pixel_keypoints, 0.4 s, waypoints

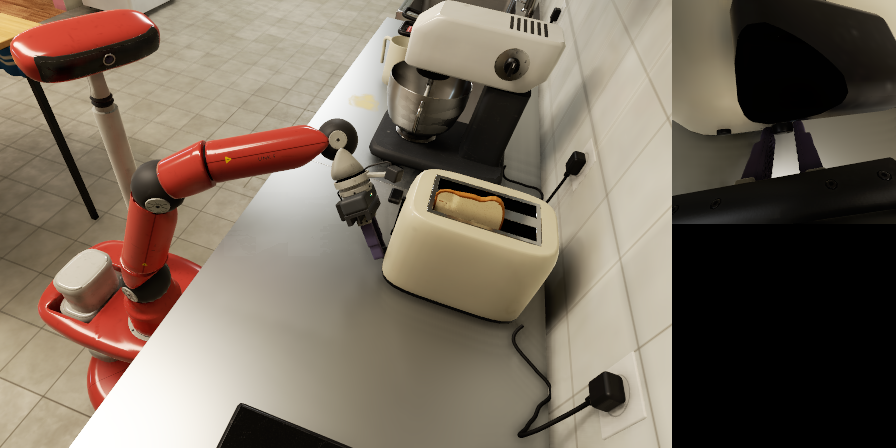R 83 49 795, 36 91 20, -24 30 -92, 24. Camera 1538, 11 -69 -72

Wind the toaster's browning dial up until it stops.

R513470447543526489539548509
